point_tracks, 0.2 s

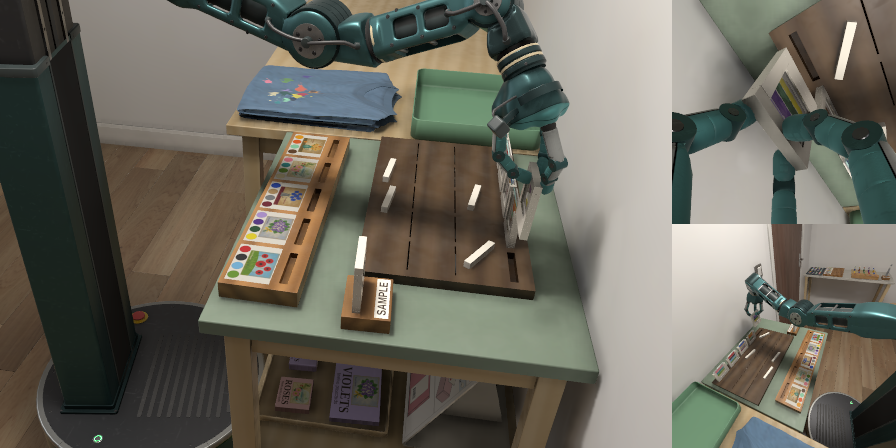R 283 -70 947, 19 83 52, -36 -44 82, 28, tips 0 -29 153, 6 4 148, -26 15 154. Base. Camera 649, 3 -83 -56
0: (528.5, 97.1, 0.884)
1: (541.7, 181.0, 0.927)
2: (521.6, 168.5, 0.966)
3: (0.000, -0.029, 0.153)
4: (0.006, 0.004, 0.148)
5: (-0.026, 0.015, 0.154)
base: (0.000, 0.000, 0.000)

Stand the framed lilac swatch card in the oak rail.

0: (531.1, 84.9, 0.874)
1: (541.1, 168.4, 0.923)
2: (527.0, 160.0, 0.951)
3: (0.000, -0.021, 0.150)
4: (-0.012, -0.007, 0.133)
5: (-0.016, 0.009, 0.150)
